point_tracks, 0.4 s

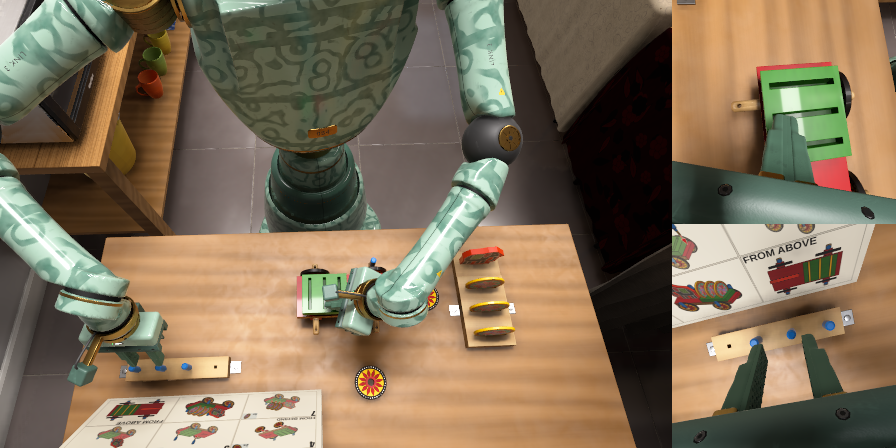R -334 236 715, 0 67 74, -100 2 -2, 34. L -7 156 803, -52 21 83, 27 -88 40, 0. Base. Camera 885, 1 -42 -91
0: (118.0, 323.8, 0.627)
1: (160.3, 357.1, 0.716)
2: (129.3, 357.8, 0.715)
10: (367.2, 299.1, 0.703)
11: (332.8, 297.7, 0.807)
12: (329.9, 307.3, 0.799)
base: (0.000, 0.000, 0.000)

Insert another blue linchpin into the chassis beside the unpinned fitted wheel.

0: (158.1, 326.8, 0.669)
1: (193.0, 357.9, 0.758)
2: (163.8, 358.7, 0.757)
10: (366.6, 300.0, 0.711)
11: (332.9, 298.4, 0.814)
12: (330.1, 308.0, 0.806)
